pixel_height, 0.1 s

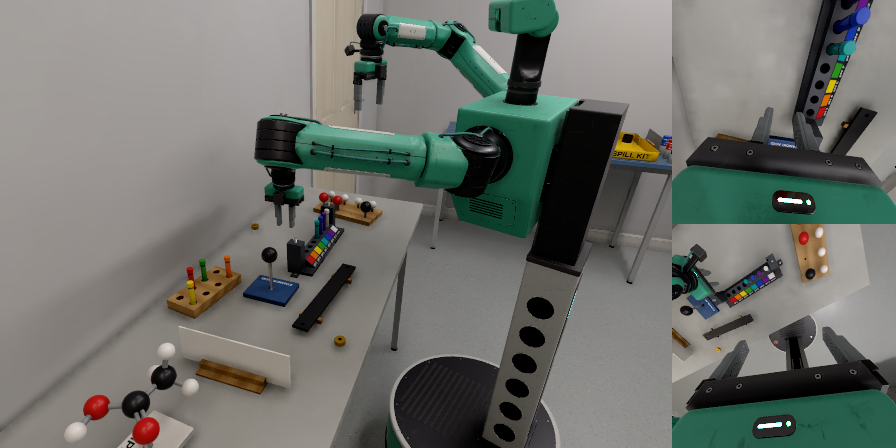R 105 247 1308, 0 100 0, 60 0 80, 110. L -147 592 1177, 1 100 0, 95 -1 -32, 32. Base. Camera 722, 1 45 89, 100 -2 0

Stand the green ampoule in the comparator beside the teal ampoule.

R368102475500500500500 L266227129500500500500 B500500500
